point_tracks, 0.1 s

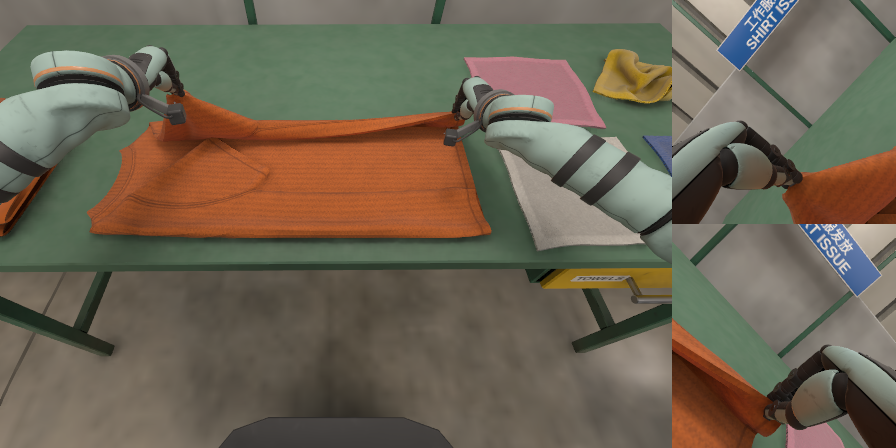R 239 -221 636, 0 8 100, -1 -100 8, 0, tips 13 30 105, 18 41 105, 4 43 107. L -262 -219 537, -1 10 100, 1 100 -10, 0, tips 11 -42 104, 18 -37 104, 3 -43 107. Base. Head 0 45. Camera 1292, 0 -55 -83
0: (485.8, 77.8, 0.517)
1: (457.5, 114.8, 0.635)
2: (457.1, 104.8, 0.637)
3: (0.013, 0.030, 0.105)
4: (0.018, 0.041, 0.105)
5: (0.004, 0.043, 0.107)
10: (131.1, 42.5, 0.418)
11: (175.7, 95.6, 0.536)
12: (176.2, 84.0, 0.538)
13: (0.011, -0.042, 0.104)
14: (0.018, -0.037, 0.104)
15: (0.003, -0.043, 0.107)
base: (0.000, 0.000, 0.000)
head: (0.000, 0.784)

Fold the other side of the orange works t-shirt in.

0: (486.5, 87.5, 0.516)
1: (457.4, 119.1, 0.636)
2: (457.3, 108.9, 0.636)
3: (0.017, 0.063, 0.089)
4: (0.015, 0.021, 0.094)
5: (0.004, 0.031, 0.099)
10: (131.3, 72.0, 0.418)
11: (176.1, 115.0, 0.538)
12: (176.3, 103.0, 0.539)
13: (0.017, -0.071, 0.088)
14: (0.015, -0.021, 0.094)
15: (0.005, -0.030, 0.099)
head: (0.000, 0.787)
